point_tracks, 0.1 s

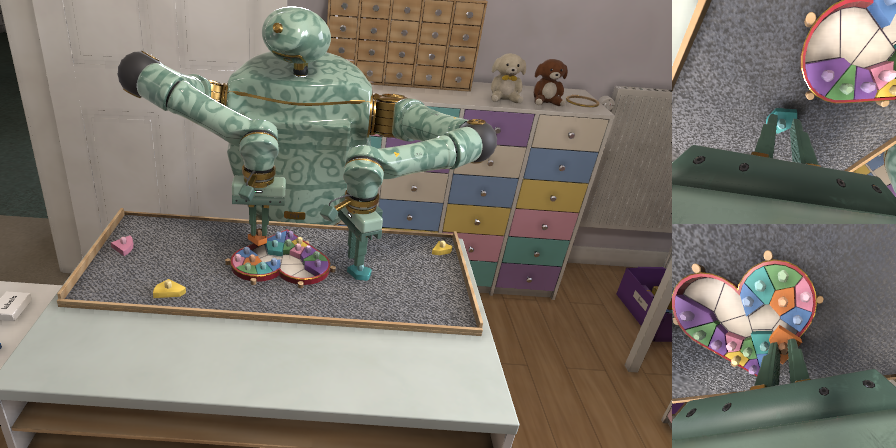R -171 11 1263, -7 86 50, -100 -3 -8, 13. L 43 69 1219, -6 86 51, -42 -48 77, 20. Base. Camera 734, 6 -86 -51
0: (258.1, 179.7, 1.202)
1: (265.6, 228.4, 1.264)
2: (250.8, 227.9, 1.262)
10: (359.8, 206.5, 1.159)
11: (351.0, 250.5, 1.235)
12: (359.3, 260.2, 1.204)
base: (0.000, 0.000, 0.000)

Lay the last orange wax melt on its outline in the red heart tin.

0: (258.1, 185.1, 1.208)
1: (264.8, 233.2, 1.270)
2: (251.9, 232.9, 1.268)
10: (362.0, 210.1, 1.166)
11: (353.2, 253.6, 1.242)
12: (361.5, 263.3, 1.212)
